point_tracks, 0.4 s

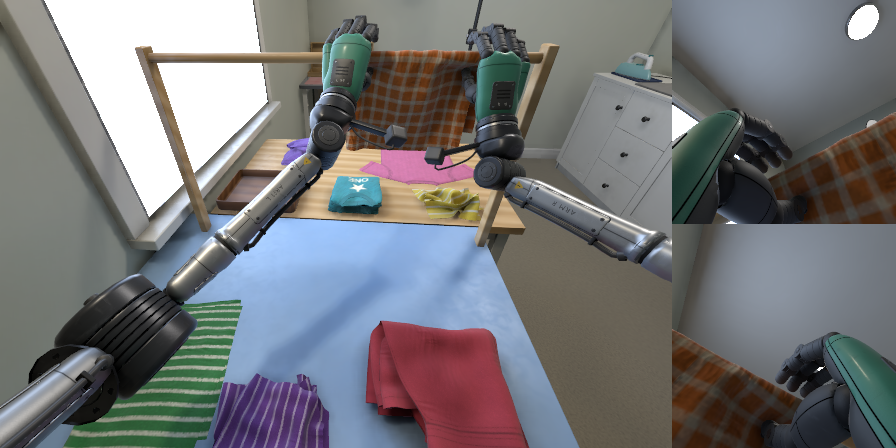R 237 -291 521, -2 -74 67, -1 -67 -74, 38, tips 15 20 124, 21 73 125, 4 73 125, -12 73 121, -28 75 110. L 60 -302 534, 32 -54 78, -1 82 57, 38, tips 15 -21 124, 21 -74 125, 4 -73 125, -12 -74 121, -28 -76 109. Base. Head 6 29. Camera 1286, -2 -80 -60
0: (497.0, 86.1, 0.440)
1: (465.5, 73.6, 0.542)
2: (476.4, 37.5, 0.499)
3: (0.015, 0.020, 0.124)
4: (0.021, 0.073, 0.125)
5: (0.004, 0.073, 0.125)
6: (-0.012, 0.073, 0.121)
7: (-0.028, 0.075, 0.110)
10: (349.5, 62.1, 0.440)
11: (367.5, 72.3, 0.550)
12: (369.7, 35.4, 0.518)
13: (0.015, -0.021, 0.124)
14: (0.021, -0.074, 0.125)
15: (0.004, -0.073, 0.125)
16: (-0.012, -0.074, 0.121)
17: (-0.028, -0.076, 0.109)
base: (0.000, 0.000, 0.000)
head: (0.100, 0.498)

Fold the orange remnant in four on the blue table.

0: (496.9, 86.2, 0.441)
1: (466.4, 70.8, 0.539)
2: (475.3, 41.2, 0.503)
3: (0.015, 0.026, 0.124)
4: (0.021, 0.068, 0.125)
5: (0.004, 0.068, 0.125)
6: (-0.012, 0.068, 0.121)
7: (-0.028, 0.071, 0.110)
10: (349.5, 62.2, 0.441)
11: (367.6, 69.9, 0.548)
12: (369.5, 38.4, 0.520)
13: (0.015, -0.026, 0.124)
14: (0.021, -0.070, 0.125)
15: (0.004, -0.068, 0.125)
16: (-0.012, -0.070, 0.121)
17: (-0.028, -0.070, 0.109)
